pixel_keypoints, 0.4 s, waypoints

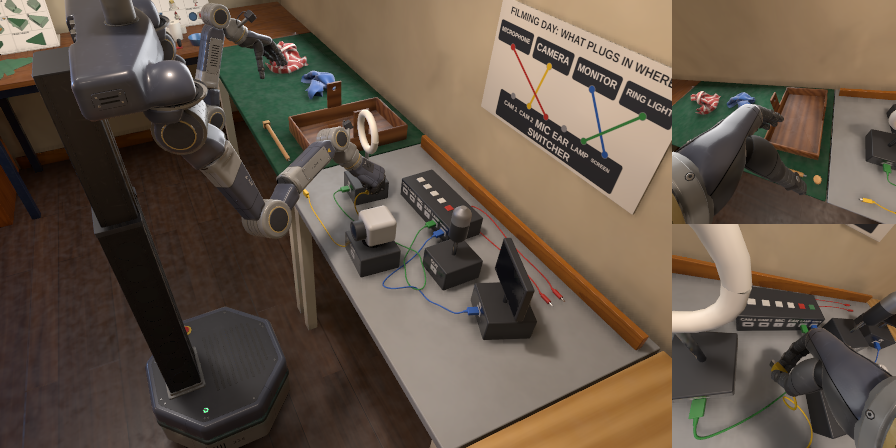R 104 -108 1454, -1 55 83, 99 13 -8, 3, tips 21 37 124, 18 58 125, 5 52 123, -10 43 55, -22 42 51. L -203 -503 1544, 38 82 44, -51 58 -63, 96, tips 15 12 123, 21 -106 124, 4 -106 125, -13 -107 122, -28 -104 102. Base. Camera 1011, -1 -75 -67

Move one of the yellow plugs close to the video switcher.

R561421476556458479561461477t499537480i502476489m500486491r500500500l500500500 L420212500 B500500500
